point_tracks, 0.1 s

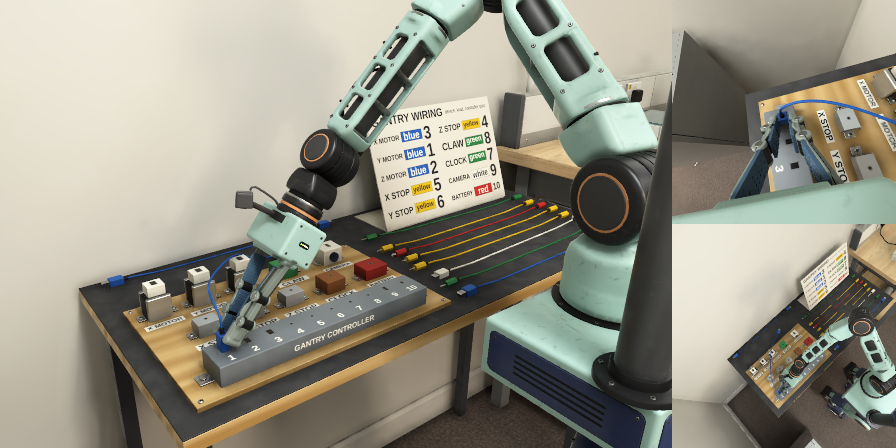R -148 147 823, -50 87 -5, -60 -30 75, 16. Base. Camera 514, -1 -93 -37
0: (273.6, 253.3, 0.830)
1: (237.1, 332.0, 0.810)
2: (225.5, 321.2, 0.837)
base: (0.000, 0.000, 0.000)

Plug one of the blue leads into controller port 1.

0: (272.6, 257.4, 0.831)
1: (234.8, 334.0, 0.819)
2: (228.4, 328.0, 0.834)
